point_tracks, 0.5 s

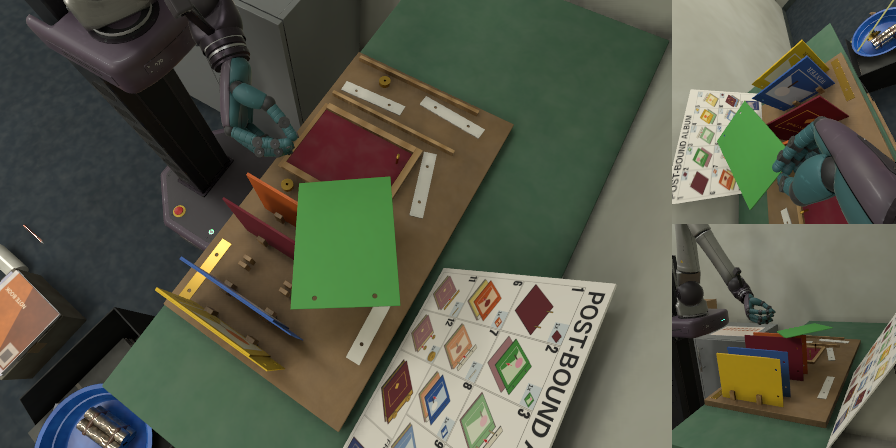R -73 -122 551, 85 52 0, -50 82 28, 0, tips 7 38 123, 20 49 123, 5 53 125, -11 63 123, -19 60 109. Base. Camera 702, -4 -34 -94
0: (214.9, 96.3, 0.551)
1: (288.2, 133.3, 0.548)
2: (281.9, 145.3, 0.554)
3: (0.007, 0.038, 0.123)
4: (0.020, 0.049, 0.123)
5: (0.005, 0.053, 0.125)
6: (-0.011, 0.063, 0.123)
7: (-0.019, 0.060, 0.109)
base: (0.000, 0.000, 0.000)

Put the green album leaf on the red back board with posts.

0: (258.3, 87.8, 0.636)
1: (323.5, 116.2, 0.631)
2: (320.3, 125.1, 0.647)
3: (0.015, 0.042, 0.124)
4: (0.021, 0.050, 0.126)
5: (0.004, 0.051, 0.126)
6: (-0.012, 0.054, 0.121)
7: (-0.027, 0.053, 0.109)
base: (0.000, 0.001, 0.001)
